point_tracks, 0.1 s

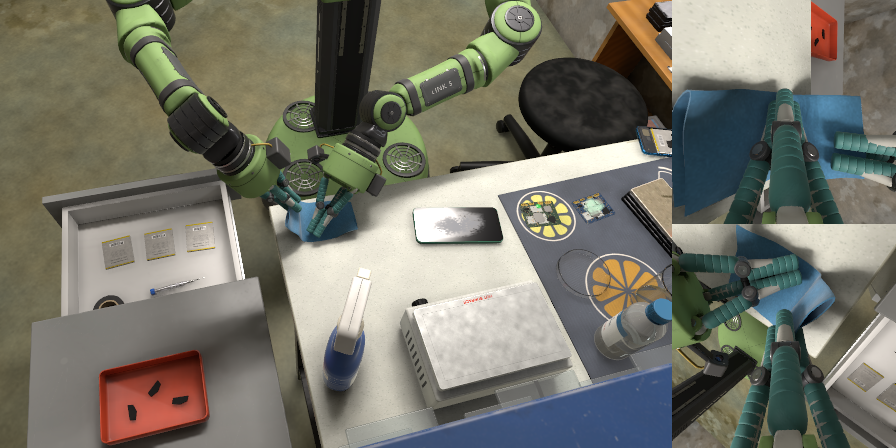R -73 -35 874, 49 44 76, -32 90 -31, 7. L -34 8 895, -49 87 10, -26 -4 -96, 2. Camera 1051, 5 -51 -86
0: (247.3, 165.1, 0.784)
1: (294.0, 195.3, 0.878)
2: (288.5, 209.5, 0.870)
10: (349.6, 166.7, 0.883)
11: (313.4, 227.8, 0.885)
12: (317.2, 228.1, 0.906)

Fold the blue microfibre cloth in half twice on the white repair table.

0: (254.6, 162.1, 0.780)
1: (296.7, 195.3, 0.877)
2: (291.4, 208.2, 0.869)
10: (349.4, 167.2, 0.884)
11: (313.5, 228.3, 0.886)
12: (317.0, 228.6, 0.906)
